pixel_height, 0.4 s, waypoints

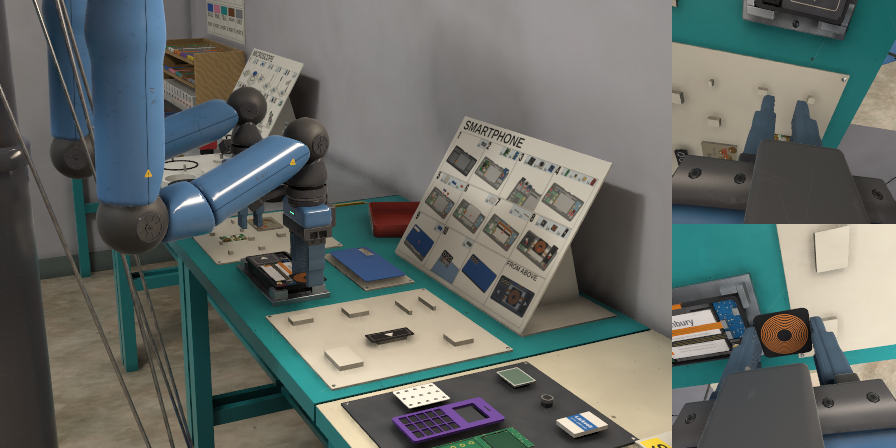R -47 525 1365, 0 100 0, 42 0 -91, 51. L -167 517 1629, 0 100 0, -91 0 -41, 20. Base. Camera 585, 0 31 95, 100 0 0

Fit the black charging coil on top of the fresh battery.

R287258054501500500498 L249219068 B500500500
